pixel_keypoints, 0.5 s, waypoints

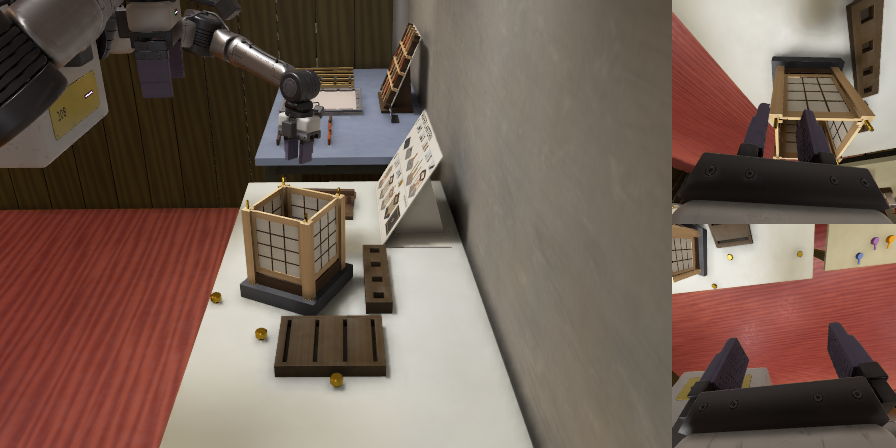R -236 -200 870, 1 89 45, 7 45 -89, 94. L -93 -169 1574, -5 92 39, 79 27 -55, 34. Base. Camera 854, -2 -89 -45

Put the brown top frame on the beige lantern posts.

R316146500 L471312589483378596464381569 B500500500
